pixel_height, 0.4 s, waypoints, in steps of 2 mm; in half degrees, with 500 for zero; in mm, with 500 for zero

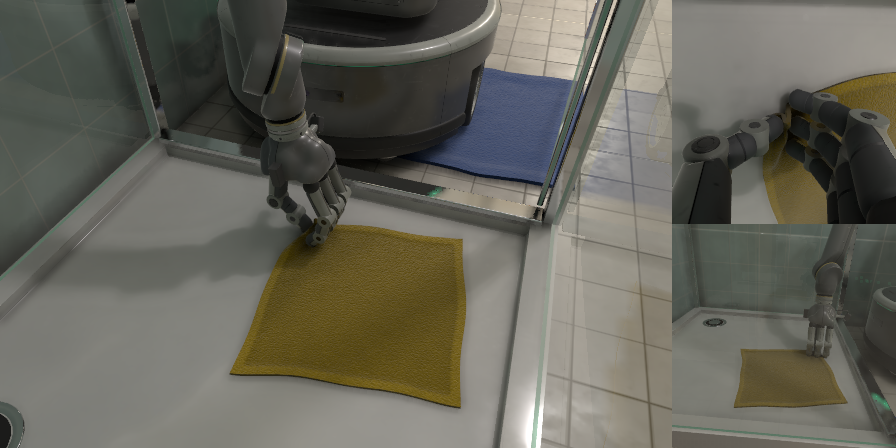R -45 604 648, 16 99 -7, 90 -17 -39, 5, tips 0 -13 172, 30 13 177, 0 15 177, -30 13 177. Camera 668, 0 68 73, 100 1 0

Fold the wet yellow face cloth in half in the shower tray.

R310217039501512500495t500503500i500497500m500495499r500497500
